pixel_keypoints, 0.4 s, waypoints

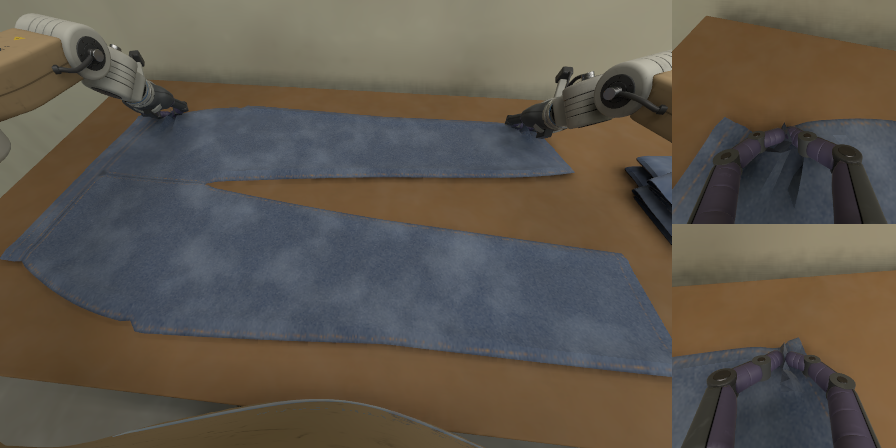R 449 -234 654, 20 -18 96, 96 23 -16, 0, tips 0 -9 143, 0 8 143. L -415 -276 685, -17 -10 98, 97 -20 14, 0, tips 0 9 142, 0 -7 141. Base. Head 6 54. Camera 1210, 0 -58 -81

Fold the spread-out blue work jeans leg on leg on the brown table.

R712339501681353500687354502t500526484i500464474 L314312505342336505334338505t500476486i500535476 B500500500
